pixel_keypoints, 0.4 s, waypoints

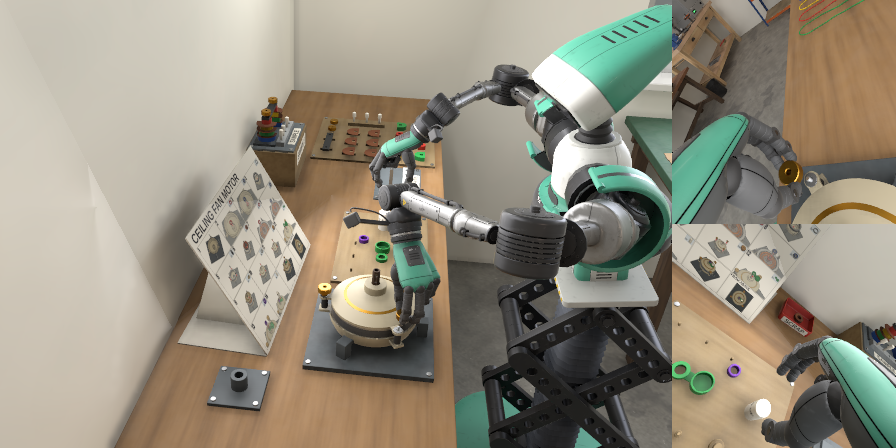R 144 -105 1672, -3 86 52, -99 -8 7, 51, tips 15 14 124, 23 80 125, 6 80 125, -10 40 66, -22 39 60. L 131 169 1268, -3 86 51, -30 -50 81, 20, tips 16 -27 124, 24 -62 126, 6 -62 125, -10 -43 56, -22 -42 51. Base. Camera 926, 3 -85 -52

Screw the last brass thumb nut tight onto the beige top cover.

R559371500568438500543435500t500501500i500500500m500499500r500500500l500500500 L568562509560632503564644513t502486496i498508498m500504499r500501500l501501500 B500500500
